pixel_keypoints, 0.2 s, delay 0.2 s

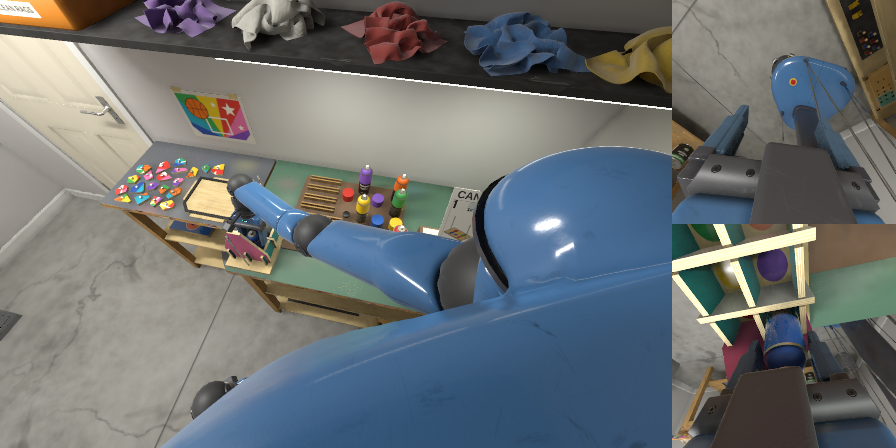R -291 54 863, -5 74 67, 98 17 -11, 63. L -261 494 701, 0 53 85, 86 -43 27, 94. Base. Head -28 58. Camera 1741, 0 -53 -85

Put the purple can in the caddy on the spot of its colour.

R411477481 L394758500 B500500500 E500500
